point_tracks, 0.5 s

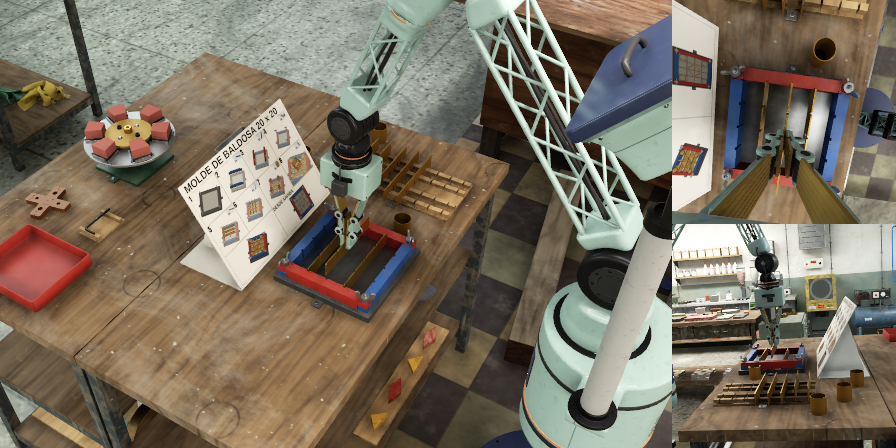R 30 34 1878, -2 76 65, 86 35 -38, 2. Base. Camera 1403, 0 -73 -68
0: (348.9, 198.4, 1.800)
1: (343.4, 235.2, 1.882)
2: (351.3, 238.5, 1.874)
base: (0.000, 0.000, 0.000)

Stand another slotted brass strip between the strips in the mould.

0: (348.9, 200.7, 1.807)
1: (343.8, 237.4, 1.890)
2: (350.9, 240.4, 1.882)
